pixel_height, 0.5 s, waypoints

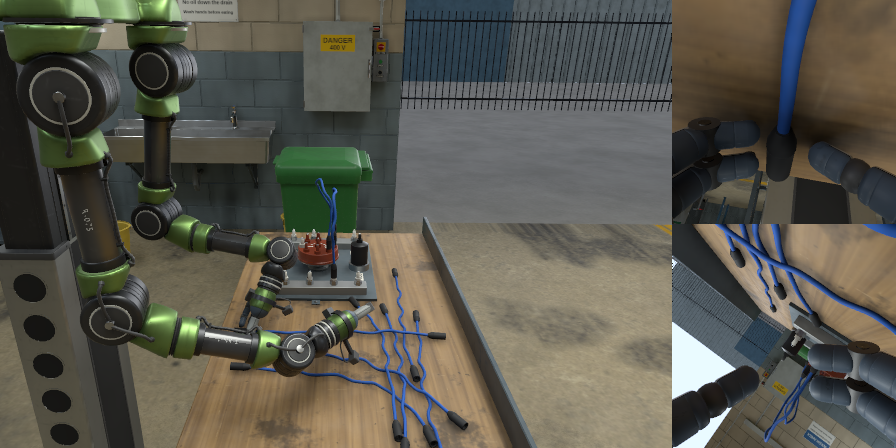R 49 646 1037, 33 35 88, -77 63 4, 30, tips 0 -24 129, 12 23 131, -12 23 131. L -233 745 1119, -47 88 5, 5 9 -100, 30, tips 0 24 129, 12 -23 130, -12 -23 131. Base. Camera 750, 0 36 93, 100 -1 0

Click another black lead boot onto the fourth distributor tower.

R353317104500500500501t500501500i500500500m500500500 L242333004500500500486t500492500i500506501m500508500 B500500500
